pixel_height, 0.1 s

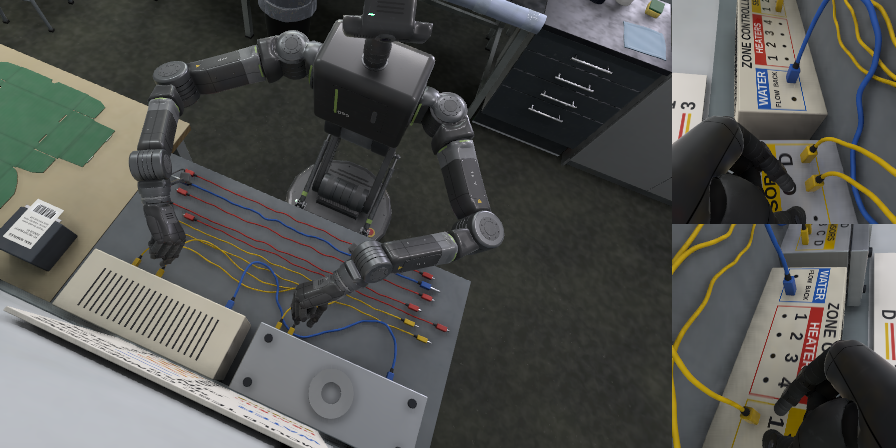R -326 860 281, -43 68 -59, 79 -3 -61, 6, tips 15 32 124, 15 61 126, 7 45 65, -10 42 58, -22 41 53. L 25 859 140, -17 73 -66, 98 12 -12, 6, tips 15 -32 125, 16 -62 126, 7 -44 65, -10 -42 58, -22 -41 52. Base. Camera 951, 11 90 41, 99 -12 0

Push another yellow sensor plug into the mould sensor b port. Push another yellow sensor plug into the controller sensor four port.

R160244104500527501502t500499500i499502499m500499507r500499506l501498505 L329318105496470497502t500502500i500497500m500501506r500501506l500500504 B500500500
